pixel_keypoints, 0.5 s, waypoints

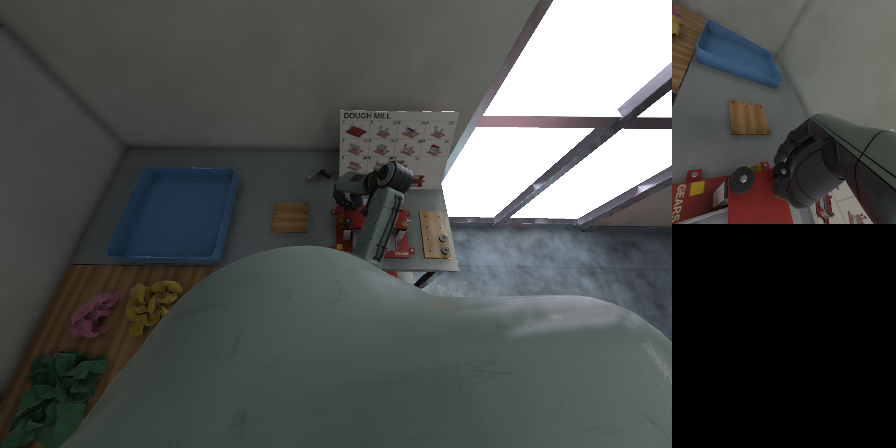R 41 -68 880, 0 45 89, -76 -58 29, 18, tips 18 37 148, 31 73 149, 9 74 149, -13 48 76. Base. Camera 1699, 0 -45 -89

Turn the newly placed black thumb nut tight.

R513438499511473500510464499t508540482i496482493m498480491r500501494 B500500500
